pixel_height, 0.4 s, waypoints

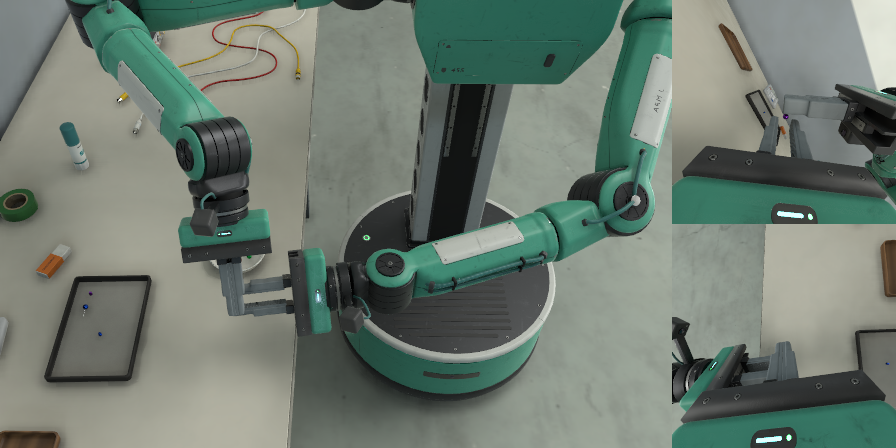R -134 708 491, 8 86 -51, -99 0 -15, 0. L -134 733 516, -99 0 -15, -9 -81 58, 18. Camera 830, 0 75 67, 100 0 0

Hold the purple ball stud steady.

R234303120500500501500 L239299098500500500500
